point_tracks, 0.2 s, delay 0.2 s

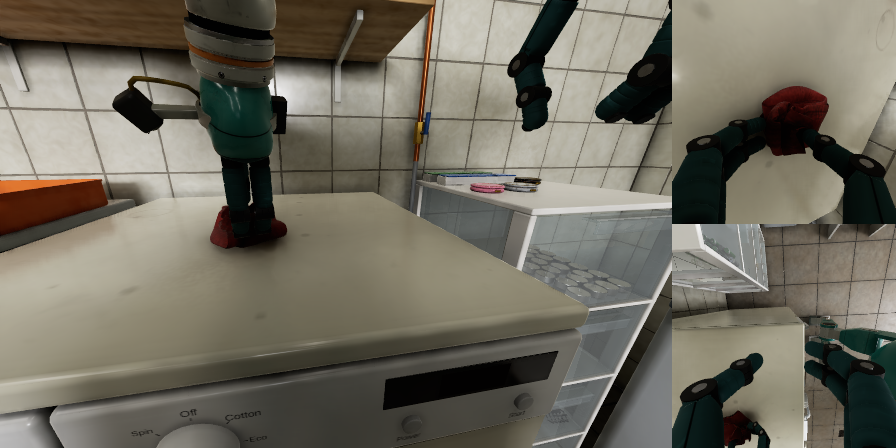R 191 -94 177, 0 95 31, 17 30 -94, 45, tips 0 -32 146, 12 31 147, -12 30 146. L -112 -19 282, -21 69 69, -39 -71 59, 40, tips 0 29 145, 12 -28 147, -12 -28 146. Base. Head -10 18. Camera 119, 0 -95 -31
0: (638.9, -109.2, 0.141)
1: (535.2, 110.9, 0.208)
2: (635.2, 94.1, 0.147)
3: (0.000, -0.032, 0.146)
4: (0.012, 0.031, 0.147)
5: (-0.012, 0.030, 0.146)
10: (237.4, 108.6, 0.199)
11: (242.3, 193.1, 0.300)
12: (249.7, 225.1, 0.264)
13: (0.000, 0.029, 0.145)
14: (0.012, -0.028, 0.147)
15: (-0.012, -0.028, 0.146)
base: (0.000, 0.000, 0.000)
head: (-0.173, 0.313)

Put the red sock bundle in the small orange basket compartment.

0: (638.8, -109.1, 0.141)
1: (535.2, 110.9, 0.208)
2: (635.0, 94.1, 0.147)
4: (0.012, 0.030, 0.147)
10: (237.7, 95.9, 0.194)
11: (243.3, 190.1, 0.291)
12: (250.5, 220.1, 0.255)
14: (0.012, -0.027, 0.146)
15: (-0.012, -0.027, 0.146)
